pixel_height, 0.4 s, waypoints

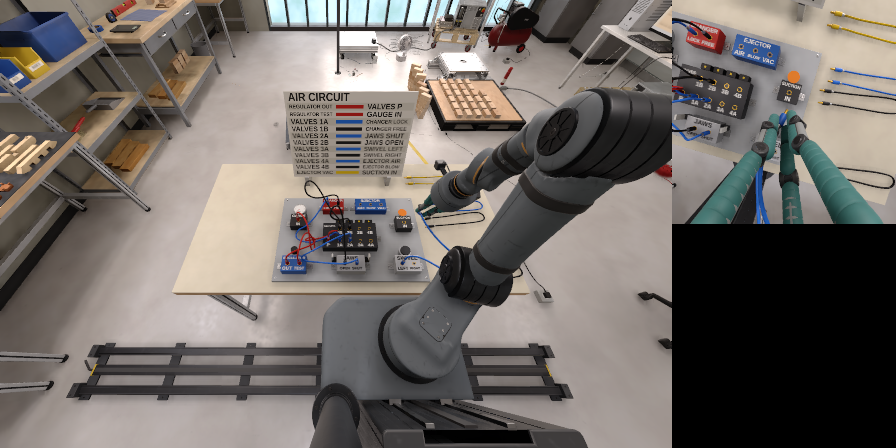R 299 621 456, -11 94 33, 54 -22 81, 15. Base. Head 0 57. Camera 841, 0 84 54, 100 0 0

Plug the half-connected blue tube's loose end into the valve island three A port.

R389211216448510518485 B500500500
